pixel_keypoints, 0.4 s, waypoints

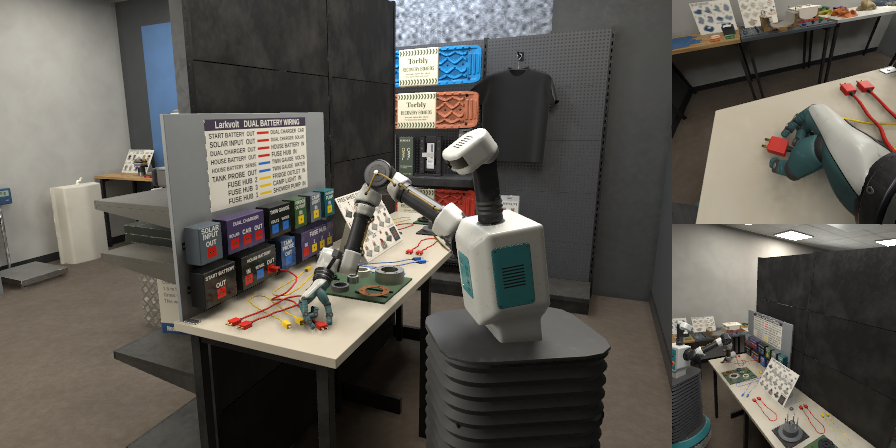R -46 289 1442, 32 86 -40, -88 12 -46, 23, tips 15 20 125, 15 73 126, 7 43 74, -10 40 66, -21 39 60. Base. Camera 1453, -2 -98 -21

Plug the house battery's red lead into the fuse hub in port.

R471590500488644498479648502t499509500i500491500m500500500r500500499l499500500 B500500499
